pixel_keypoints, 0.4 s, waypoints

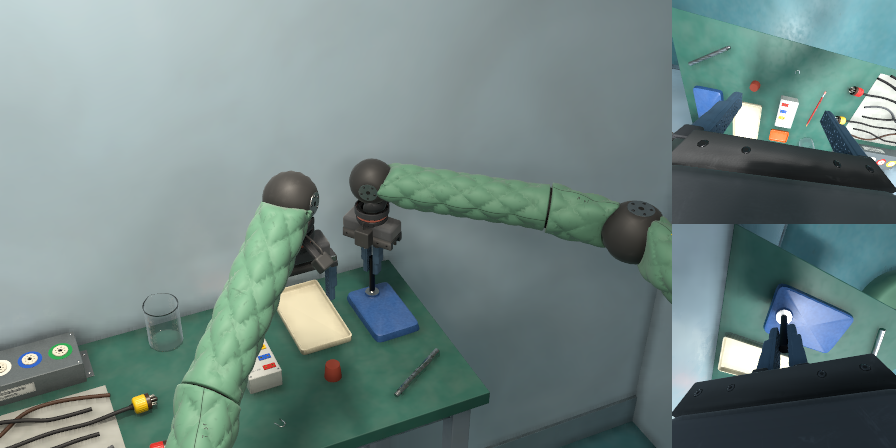R 75 86 2069, 3 81 58, 86 28 -43, 11. L -66 130 1696, 3 81 58, -92 24 -30, 110. Camera 1364, -2 -81 -58

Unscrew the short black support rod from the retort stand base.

R535490500530563495540559504 L457528500424628500496598500
